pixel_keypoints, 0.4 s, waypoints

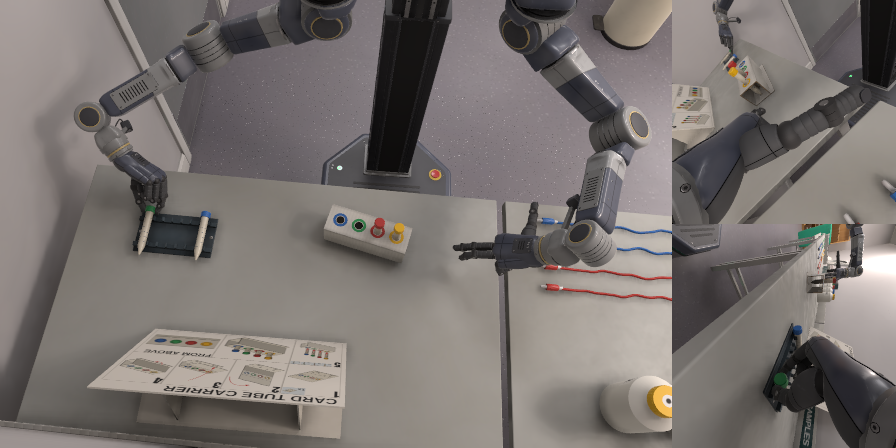R -439 -39 1244, -8 92 37, 99 10 -4, 7, tips 15 30 124, 15 62 125, 7 44 69, -10 40 61, -21 40 55. L 374 79 1173, 6 41 91, 95 26 -18, 64, tips 123 -19 41, 21 -42 64, 4 -153 102, -16 -136 102, -17 -40 55. Base. Camera 1156, 1 -40 -92

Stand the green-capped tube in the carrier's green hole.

R311395480310468484318469484t502514495i502486495m500500496r500500497l500501497 L679520500682558501648544499t500500500i500500500m499500500r500500500l500500500 B500500500
